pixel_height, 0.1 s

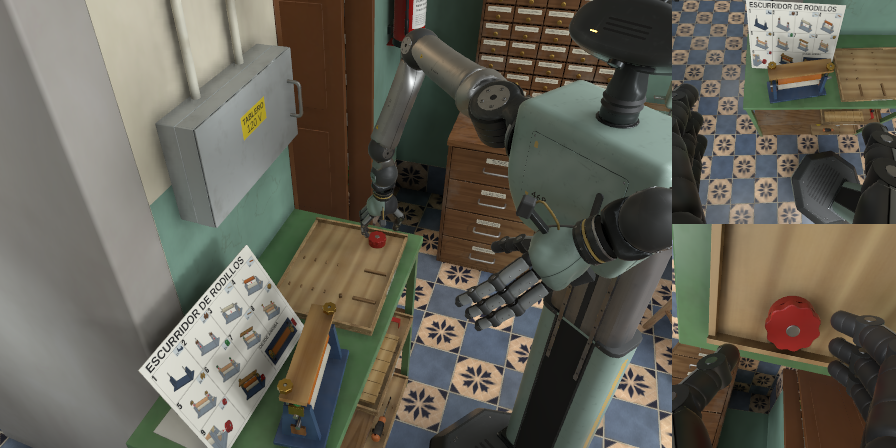R 103 1114 1342, -1 99 16, -100 -1 -4, 73, tips 0 -47 145, 23 45 147, 0 44 147, -23 45 147. L 202 574 573, -67 68 31, 43 2 90, 126, tips 0 76 145, 23 -74 147, 0 -74 147, -23 -74 147. Base. Camera 1195, -2 63 77, 100 3 0

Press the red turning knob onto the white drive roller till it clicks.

R377230062501499499498t500501500i500498500m500498500r500498500 L488276621500500500500 B500500500
